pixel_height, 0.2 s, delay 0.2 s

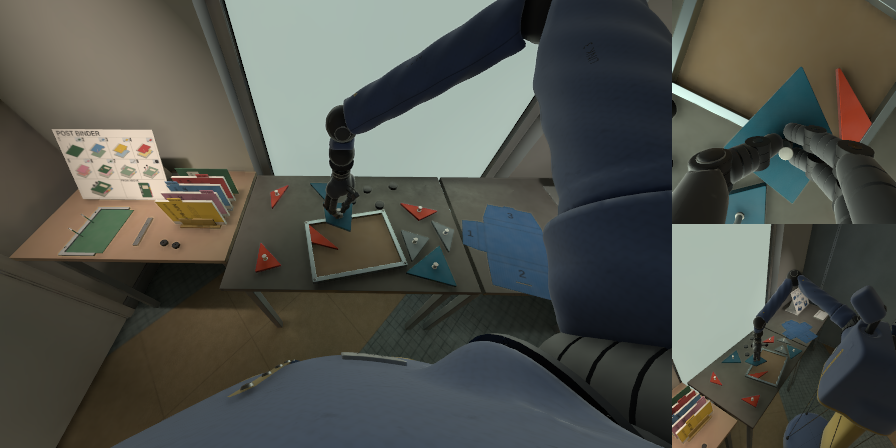R 15 668 570, 0 100 0, -82 0 -58, 3, tips 0 -13 176, 15 9 177, -15 15 178. Base. Camera 767, 0 80 60, 100 0 0

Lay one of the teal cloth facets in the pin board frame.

R368213096499471500497t500502499i500500500m500497499 B500500500
